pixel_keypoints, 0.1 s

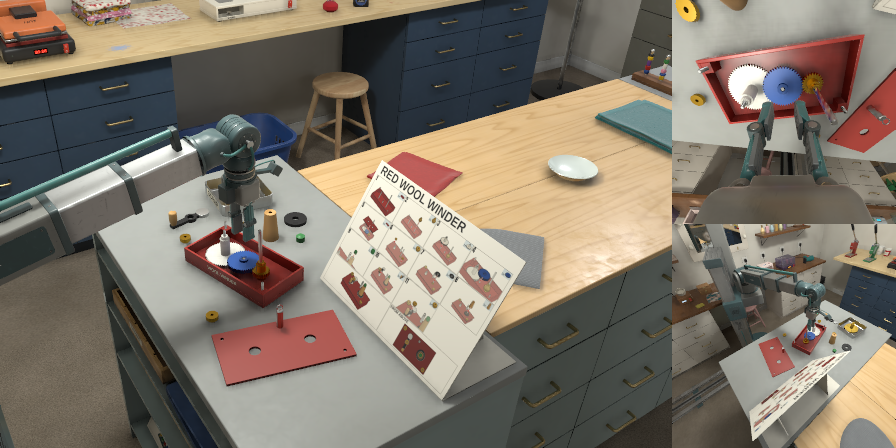R -203 13 1524, -3 83 56, 71 42 -57, 27. Base. Camera 986, 4 -83 -56

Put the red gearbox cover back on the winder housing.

R405401467401468469414482468 B500500500
